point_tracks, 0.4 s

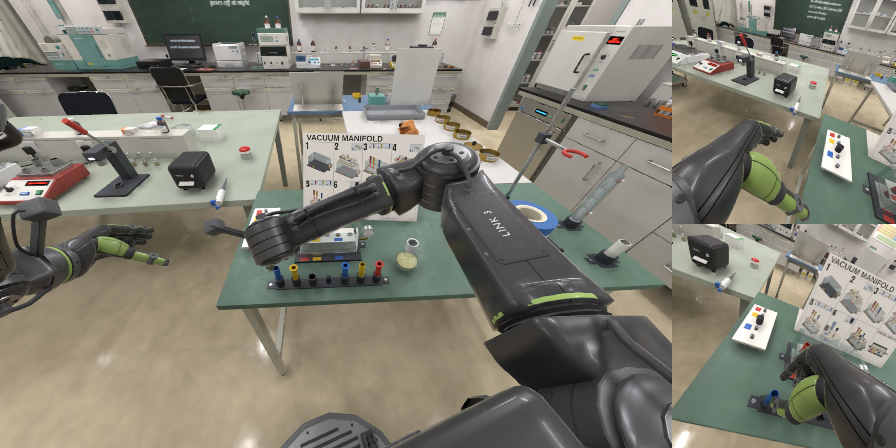R -153 87 555, -26 69 67, 12 -67 73, 15, tips 15 26 125, 15 68 126, 6 43 74, -10 41 66, -21 39 60. L -385 46 474, 50 19 84, 70 48 -53, 96, tips 15 12 123, 21 -106 124, 4 -106 125, -13 -107 122, -28 -104 102. Base. Head -19 42. Camera 552, 0 -74 -67
0: (277.3, 225.0, 0.474)
1: (270.8, 263.9, 0.542)
2: (275.5, 252.8, 0.568)
3: (0.015, 0.026, 0.125)
4: (0.015, 0.068, 0.126)
5: (0.006, 0.043, 0.074)
6: (-0.010, 0.041, 0.066)
7: (-0.021, 0.039, 0.060)
10: (67.3, 237.1, 0.373)
11: (161.1, 260.3, 0.443)
12: (145.9, 231.2, 0.504)
13: (0.015, 0.012, 0.123)
14: (0.021, -0.106, 0.124)
15: (0.004, -0.106, 0.125)
16: (-0.013, -0.107, 0.122)
17: (-0.028, -0.104, 0.102)
base: (0.000, 0.000, 0.000)
head: (-0.329, 0.733)

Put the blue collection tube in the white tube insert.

0: (279.7, 233.1, 0.491)
1: (273.0, 270.2, 0.558)
2: (277.4, 259.1, 0.584)
6: (-0.010, 0.041, 0.065)
10: (67.4, 237.2, 0.373)
11: (161.2, 260.4, 0.443)
12: (146.0, 231.3, 0.505)
